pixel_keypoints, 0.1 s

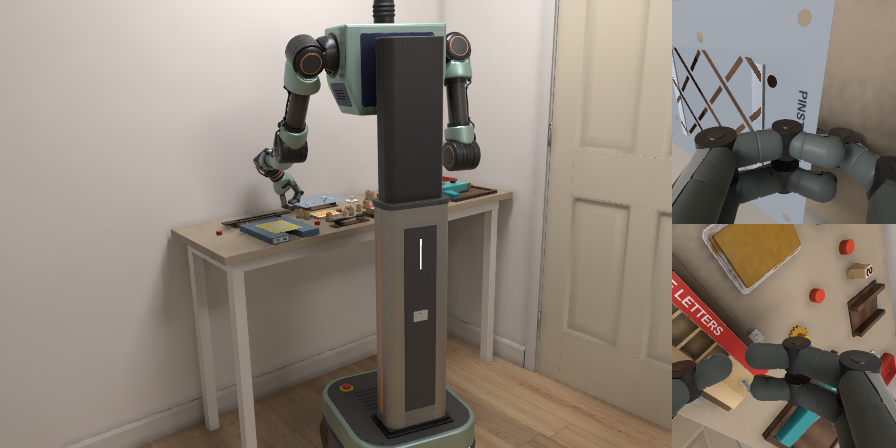R 272 -174 2312, -3 63 77, -9 -77 63, 12, tips 0 -43 132, 12 -14 124, -12 -14 124. L -144 -77 2321, 50 68 54, -62 71 -32, 0, tips 0 17 137, 12 21 106, -12 21 106. Base. Camera 539, -3 -97 -26

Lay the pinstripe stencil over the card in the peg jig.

R572399500569435502568430498t500500500i500500500m500499500 L448436502463471502466466502t500500500i500500501m500500501 B500500500
